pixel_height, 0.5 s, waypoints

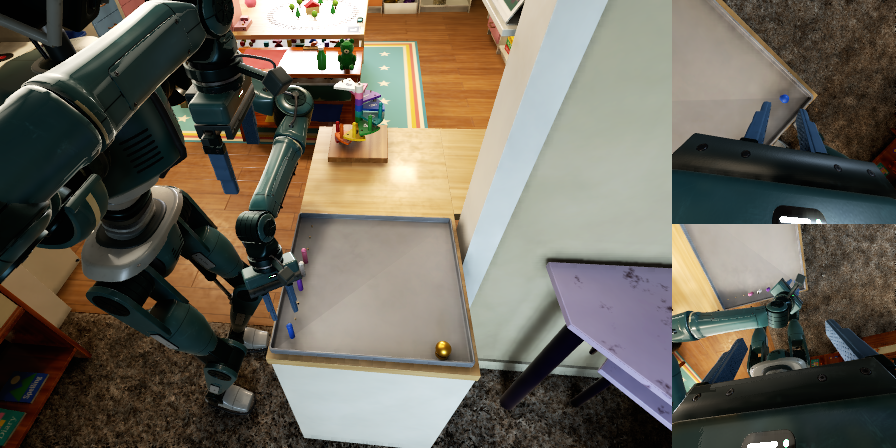R -157 331 444, 0 100 0, -10 0 -100, 110. L -145 707 400, 15 93 -33, -91 0 -42, 37. Base. Camera 801, -3 74 68, 100 4 0

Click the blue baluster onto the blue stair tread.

R241159469 L285314079500500500492 B500500500
